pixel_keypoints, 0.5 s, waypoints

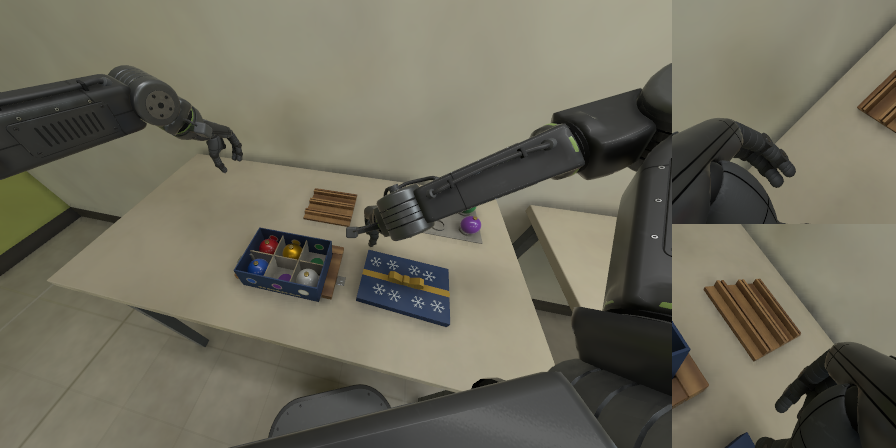R 81 30 533, -1 67 74, -9 -74 66, 13, tips 13 21 104, 13 58 106, 6 36 62, -9 34 55, -18 33 50. L -254 -148 538, 0 66 75, -29 72 -63, 38, tips 13 -14 104, 20 -64 105, 5 -64 105, -8 -34 56, -18 -33 50. Base. Camera 527, 0 -66 -75

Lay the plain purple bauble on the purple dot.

R629428604614492588604476590t500500500i500500500m500500500r500500500l500499501 L373329500386418495402396504t500500500i500500500m500501500r500500501l500500500 B500500500
